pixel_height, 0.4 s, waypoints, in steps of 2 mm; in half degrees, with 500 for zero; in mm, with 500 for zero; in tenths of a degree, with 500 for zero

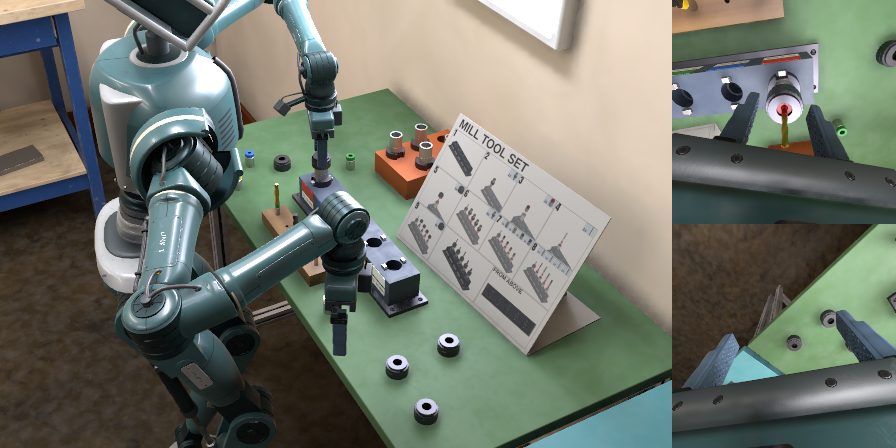R 10 985 1016, 0 100 -1, 8 1 100, 110. L -34 1048 1602, 0 100 1, -12 -1 99, 54. Base. Camera 2014, 0 61 79, 100 0 0

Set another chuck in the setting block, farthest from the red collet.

R342320515 L320132509
